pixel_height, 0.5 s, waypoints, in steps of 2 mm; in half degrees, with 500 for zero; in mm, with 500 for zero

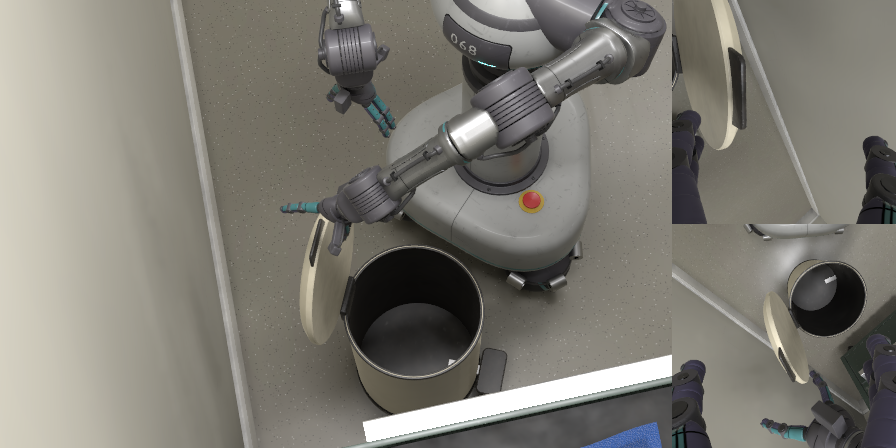R -92 1414 749, 0 100 0, 83 0 -55, 83, tips 0 -50 96, 8 49 97, -8 49 97. L -167 1531 631, -54 83 13, -80 -56 20, 83, tips 0 50 96, 8 -49 97, -8 -49 97. Camera 2223, -8 92 38, 100 9 0

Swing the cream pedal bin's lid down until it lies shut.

R359111405 L311233321500500500480t500486500i500513500m500513500
